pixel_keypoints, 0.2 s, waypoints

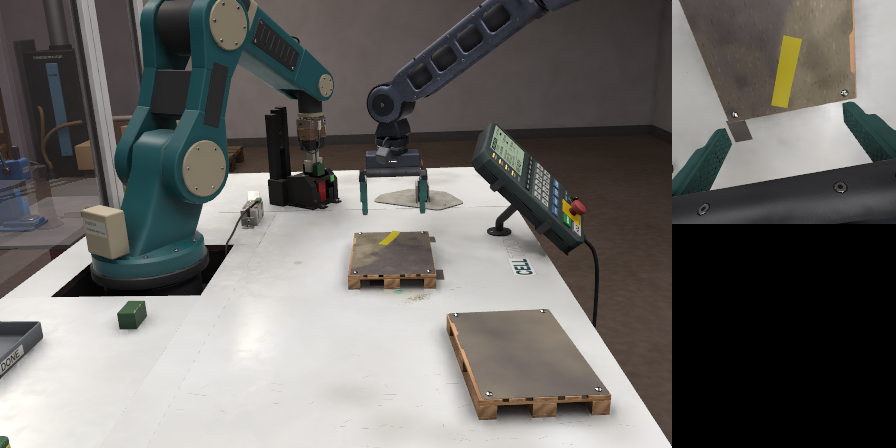R 123 -34 1376, 5 95 31, -100 3 7, 110. Camera 482, -5 -95 -31

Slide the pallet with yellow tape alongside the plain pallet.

R554402524585482523525483524
